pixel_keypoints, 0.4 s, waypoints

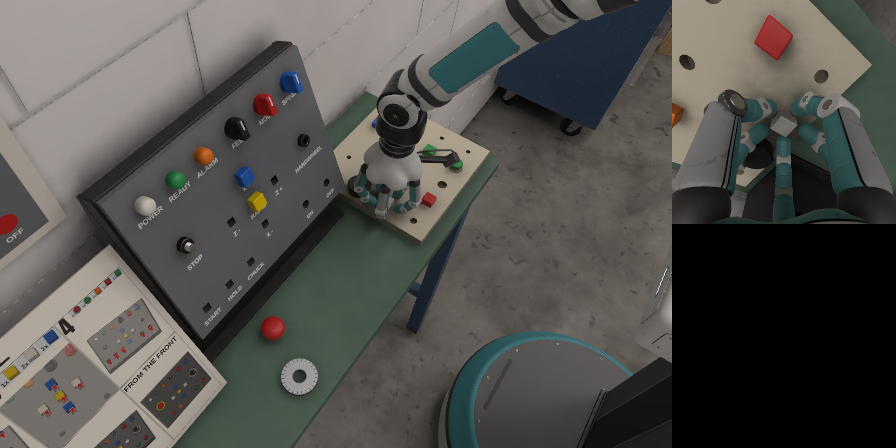R 95 -46 1019, -3 56 83, -81 47 -35, 35, tips 0 -26 146, 24 -8 147, 15 20 146, -15 20 147, -25 -8 146. Base. Camera 831, 4 -56 -83

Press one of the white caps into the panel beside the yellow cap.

R557399500557456497541469502t500509500i495502500m495493500r504495500l509503500 B500500500
